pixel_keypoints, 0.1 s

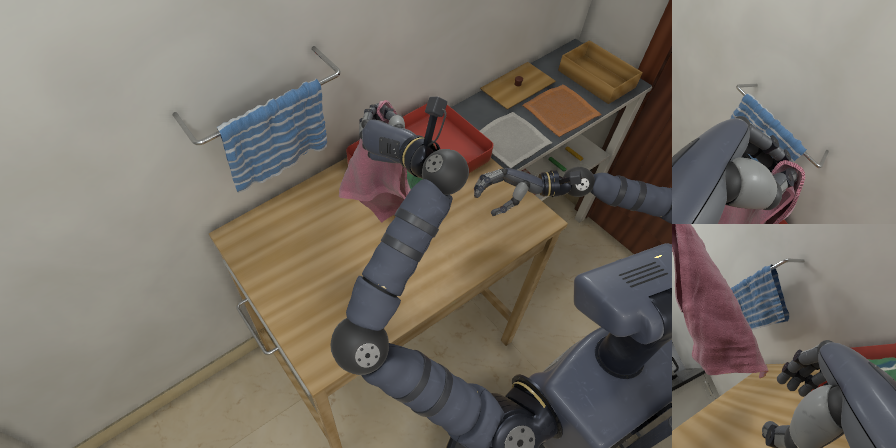R 372 -54 1343, -75 65 9, -64 -75 14, 44, tips 15 17 124, 21 76 125, 4 76 125, -13 76 122, -28 79 110. L 90 -212 1030, 11 -59 80, 99 2 -11, 0, tips 19 -48 121, 21 -59 126, 4 -51 123, -13 -50 122, -27 -52 109. Base. Camera 2099, -8 -58 -81

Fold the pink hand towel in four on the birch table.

R686419502659483498640451498t500500500i500500500m500500500r500499500l500500500 L547374502554327501540328501t502469480i498526488m501508496r500500500l500500500
